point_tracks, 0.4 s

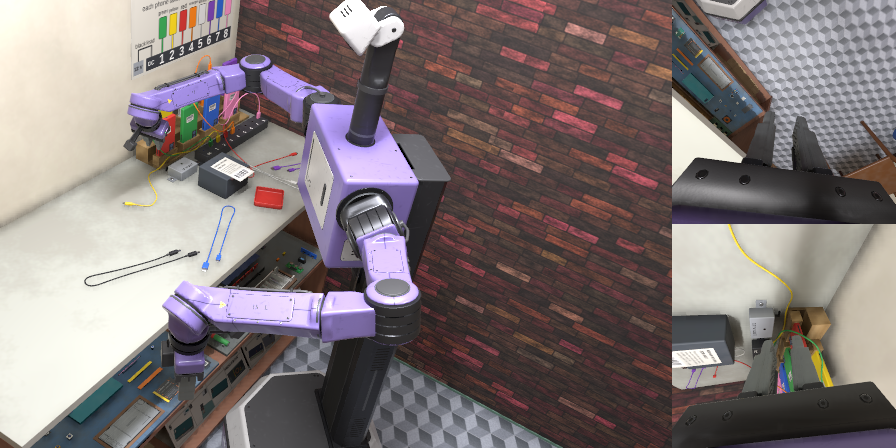R -529 -239 1919, -13 33 94, -94 -33 -1, 21. L -280 303 1225, -18 78 60, 24 62 -75, 24. Base. Camera 1215, 18 -78 -59
0: (148.1, 121.8, 1.806)
1: (160.4, 143.6, 1.919)
2: (147.1, 139.0, 1.918)
10: (187.6, 342.3, 1.153)
11: (185.4, 395.3, 1.208)
12: (183.8, 376.3, 1.241)
base: (0.000, 0.000, 0.000)

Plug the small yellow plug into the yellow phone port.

0: (146.2, 129.9, 1.803)
1: (153.2, 154.2, 1.910)
2: (139.0, 156.9, 1.894)
10: (187.7, 342.2, 1.153)
11: (185.5, 395.2, 1.209)
12: (183.9, 376.2, 1.241)
